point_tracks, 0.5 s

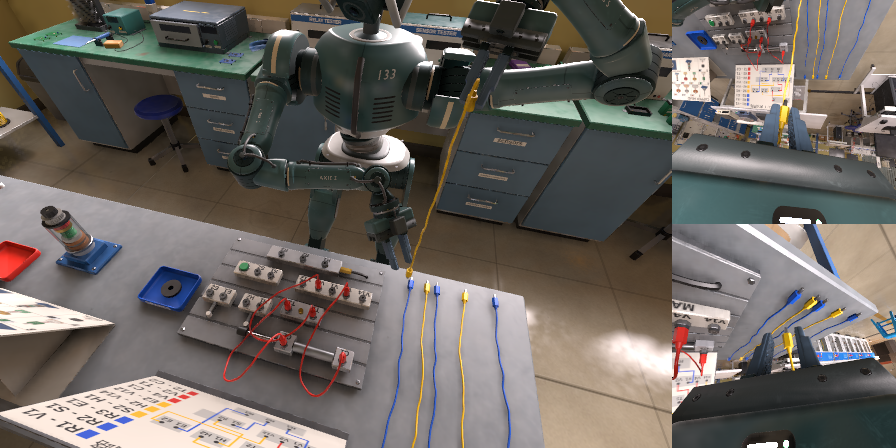R 157 90 754, 31 93 19, 87 -36 33, 30. L 209 -192 472, -39 90 20, 81 44 -38, 13. Base. Camera 710, 1 -67 -74
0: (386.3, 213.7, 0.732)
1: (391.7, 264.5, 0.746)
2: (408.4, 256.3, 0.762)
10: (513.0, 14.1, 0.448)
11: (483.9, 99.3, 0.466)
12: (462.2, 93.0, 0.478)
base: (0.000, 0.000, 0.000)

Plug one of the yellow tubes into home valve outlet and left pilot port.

0: (393.7, 222.8, 0.716)
1: (399.2, 274.5, 0.730)
2: (416.1, 265.9, 0.746)
10: (513.0, 13.9, 0.448)
11: (479.6, 97.9, 0.468)
12: (466.4, 94.1, 0.476)
